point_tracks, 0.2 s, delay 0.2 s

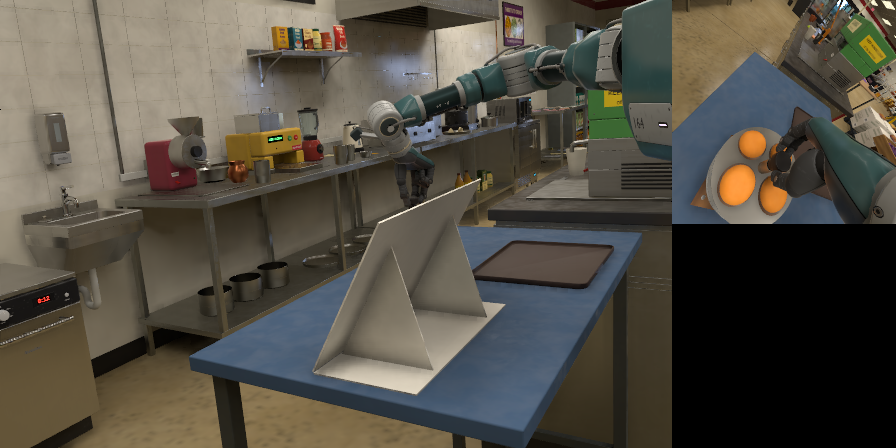R 184 -59 1450, 9 98 17, 66 -19 72, 25, tips 14 26 124, 24 65 125, 6 66 125, -10 42 56, -22 42 51. Base. Camera 440, -9 -98 -20
0: (407.9, 148.7, 1.429)
1: (405.9, 200.0, 1.434)
2: (416.6, 197.0, 1.467)
3: (0.014, 0.026, 0.124)
4: (0.024, 0.065, 0.125)
5: (0.006, 0.066, 0.125)
6: (-0.010, 0.042, 0.056)
7: (-0.022, 0.042, 0.051)
base: (0.000, 0.000, 0.000)

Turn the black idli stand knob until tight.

0: (408.6, 148.7, 1.428)
1: (405.3, 199.2, 1.449)
2: (417.6, 198.2, 1.449)
3: (0.016, 0.039, 0.121)
4: (0.023, 0.060, 0.124)
5: (0.006, 0.061, 0.123)
6: (-0.010, 0.043, 0.056)
7: (-0.021, 0.041, 0.052)
